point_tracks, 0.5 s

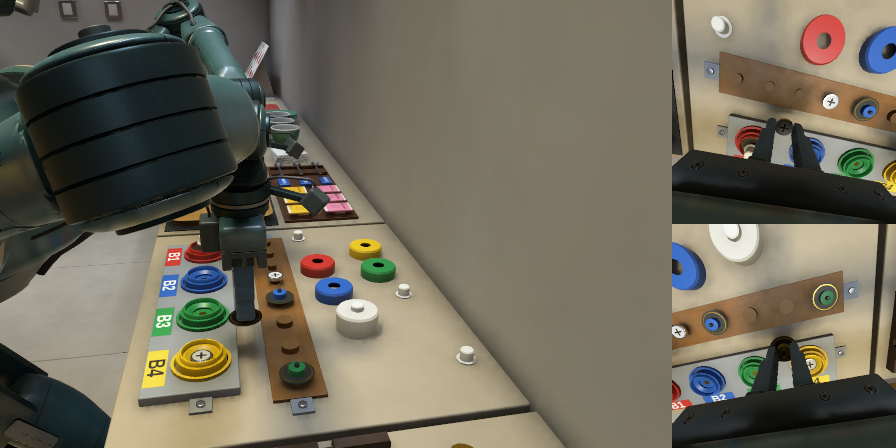R -108 95 641, -2 93 37, 21 37 -91, 18. L -145 17 849, -3 93 37, 21 36 -91, 23. Base. Camera 391, 2 -93 -37
0: (239.4, 208.6, 0.596)
1: (243.1, 295.5, 0.658)
2: (244.9, 311.4, 0.624)
10: (240.1, 159.6, 0.805)
11: (243.7, 239.0, 0.829)
12: (242.1, 228.5, 0.868)
base: (0.000, 0.000, 0.000)

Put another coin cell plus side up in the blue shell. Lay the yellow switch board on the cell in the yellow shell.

0: (201.4, 221.7, 0.558)
1: (208.3, 314.5, 0.616)
2: (208.3, 329.5, 0.587)
10: (196.4, 175.2, 0.742)
11: (201.5, 260.0, 0.768)
12: (201.8, 249.0, 0.803)
